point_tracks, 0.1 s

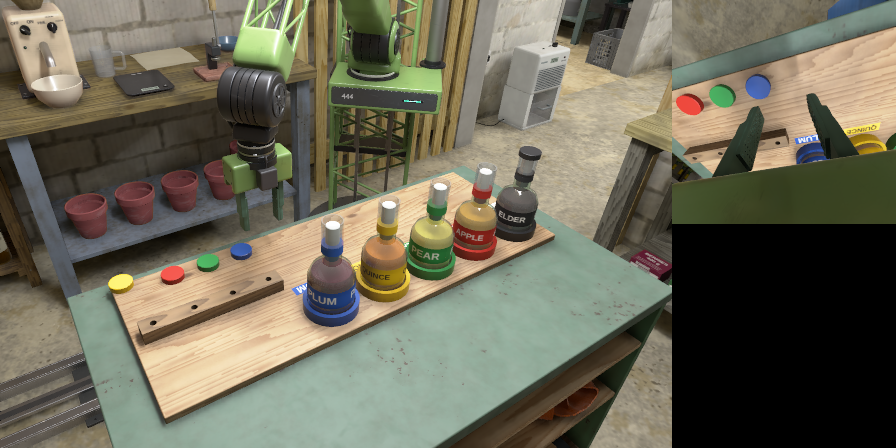R -138 -5 962, -2 82 58, 84 -30 45, 57. Base. Camera 638, 2 -82 -58
0: (256.7, 163.3, 0.893)
1: (241.9, 226.3, 0.945)
2: (279.1, 214.2, 0.980)
base: (0.000, 0.000, 0.000)

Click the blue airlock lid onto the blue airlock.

0: (236.9, 174.2, 0.897)
1: (223.0, 236.3, 0.948)
2: (260.8, 224.1, 0.983)
